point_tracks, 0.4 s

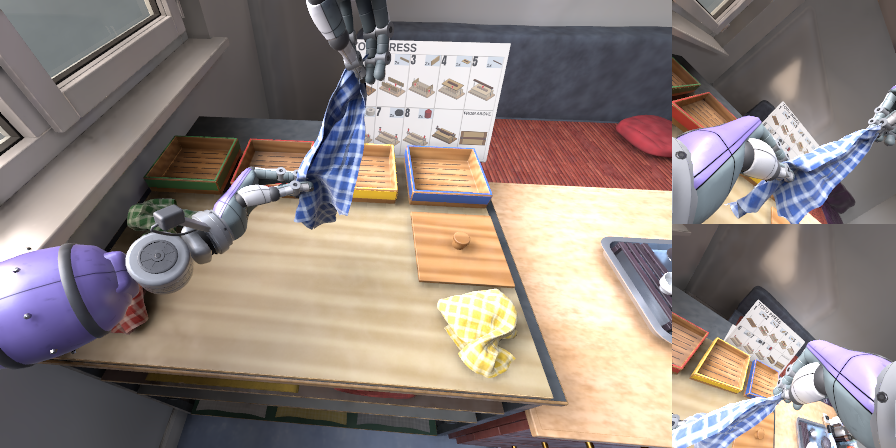R 26 -183 354, 29 61 74, 39 -78 49, 0, tips 12 51 123, 22 49 125, 2 51 127, -13 47 122. L -51 -62 458, 98 -13 17, 21 75 -62, 0, tips 16 -41 126, 21 -56 127, 5 -54 127, -13 -49 122. Base. Head 0 50. Camera 540, 0 -64 -77
0: (326.2, -58.1, 0.265)
1: (353.7, 76.8, 0.349)
2: (359.5, 68.1, 0.359)
3: (0.012, 0.051, 0.123)
4: (0.022, 0.049, 0.125)
5: (0.002, 0.051, 0.127)
6: (-0.013, 0.047, 0.122)
10: (222.9, 191.9, 0.438)
11: (303.4, 187.8, 0.452)
12: (301.7, 179.2, 0.464)
13: (0.016, -0.041, 0.126)
14: (0.021, -0.056, 0.127)
15: (0.005, -0.054, 0.127)
16: (-0.013, -0.049, 0.122)
base: (0.000, 0.000, 0.000)
head: (0.002, 0.872)

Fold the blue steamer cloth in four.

0: (326.1, -58.0, 0.265)
1: (353.8, 76.8, 0.349)
2: (359.6, 68.1, 0.359)
3: (0.021, 0.087, 0.099)
4: (0.018, 0.023, 0.111)
5: (0.006, 0.034, 0.118)
10: (222.9, 191.8, 0.438)
11: (305.5, 197.8, 0.438)
12: (299.8, 170.3, 0.478)
13: (0.015, -0.015, 0.124)
14: (0.021, -0.077, 0.125)
15: (0.004, -0.077, 0.125)
16: (-0.013, -0.074, 0.121)
head: (0.001, 0.872)
